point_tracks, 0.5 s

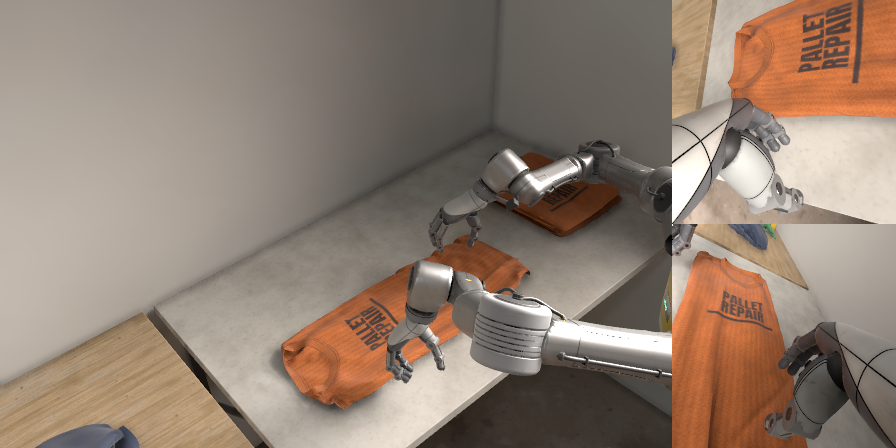R 300 52 1678, 3 80 59, -100 7 -5, 59, tips 12 13 134, 25 89 135, 7 89 136, -11 89 131. L 187 304 1431, 46 83 33, 84 -28 -46, 59, tips 12 -13 134, 25 -88 135, 6 -89 135, -12 -89 131. Base. Camera 1195, -8 -80 -60
0: (458.5, 204.3, 1.607)
1: (470.5, 242.5, 1.680)
2: (439.1, 244.9, 1.677)
3: (0.012, 0.013, 0.134)
4: (0.025, 0.089, 0.135)
5: (0.007, 0.089, 0.136)
6: (-0.011, 0.089, 0.131)
10: (398.7, 321.8, 1.391)
11: (439.6, 362.0, 1.413)
12: (406.1, 369.0, 1.449)
13: (0.012, -0.013, 0.134)
14: (0.025, -0.088, 0.135)
15: (0.006, -0.089, 0.135)
16: (-0.012, -0.089, 0.131)
base: (0.000, 0.000, 0.000)

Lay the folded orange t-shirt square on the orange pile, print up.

0: (458.5, 204.3, 1.607)
1: (470.5, 242.5, 1.680)
2: (439.1, 245.0, 1.677)
3: (0.013, 0.013, 0.134)
4: (0.025, 0.088, 0.135)
10: (413.3, 282.6, 1.461)
11: (437.8, 316.7, 1.531)
12: (405.8, 328.8, 1.522)
14: (0.025, -0.089, 0.135)
15: (0.007, -0.089, 0.135)
